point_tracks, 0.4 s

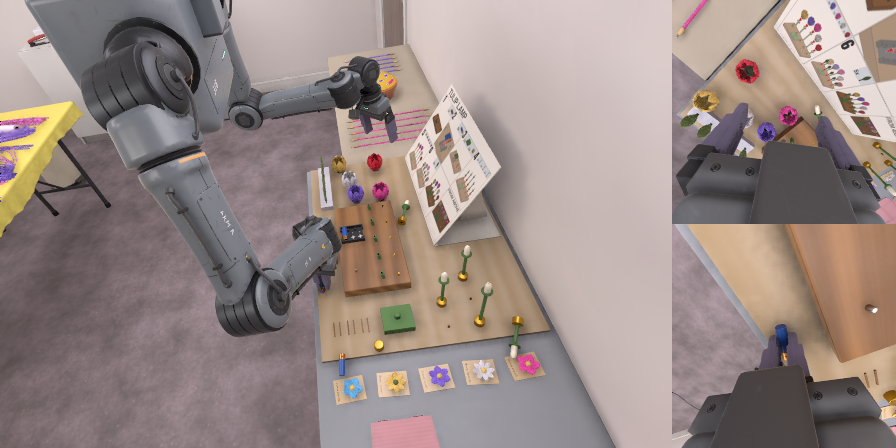R -34 163 1104, 13 68 72, 97 7 -24, 13. L 137 -281 1228, 30 64 71, 66 40 -64, 94. Base. Camera 928, -13 -68 -72
0: (315.2, 255.3, 1.017)
1: (316.9, 281.5, 1.108)
2: (328.4, 282.7, 1.100)
10: (370.3, 98.4, 1.143)
11: (393.5, 136.7, 1.192)
12: (366.4, 127.2, 1.264)
base: (0.000, 0.000, 0.000)

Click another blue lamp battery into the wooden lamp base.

0: (314.7, 250.1, 1.006)
1: (318.7, 277.2, 1.096)
2: (325.7, 277.9, 1.091)
10: (370.3, 98.3, 1.143)
11: (393.4, 136.7, 1.192)
12: (366.3, 127.2, 1.265)
